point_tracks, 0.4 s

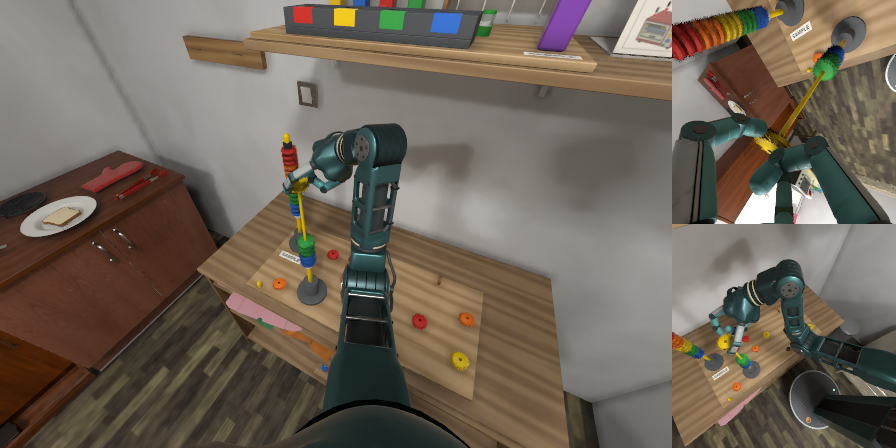R -71 -85 583, -60 42 68, 1 86 -51, 48, tips 0 -30 141, -19 -11 99, -39 23 153. Base. Head 23 45. Camera 831, 0 -71 -70
0: (335.5, 155.7, 0.501)
1: (305.3, 175.5, 0.600)
2: (303.9, 198.3, 0.566)
3: (0.000, -0.030, 0.141)
4: (-0.019, -0.011, 0.099)
5: (-0.039, 0.023, 0.153)
base: (0.000, 0.000, 0.000)
head: (0.408, 0.780)

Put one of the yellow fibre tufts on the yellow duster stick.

0: (335.5, 158.8, 0.506)
1: (305.4, 180.4, 0.602)
2: (304.3, 198.0, 0.575)
3: (0.000, -0.027, 0.140)
4: (-0.018, -0.011, 0.099)
5: (-0.033, 0.019, 0.153)
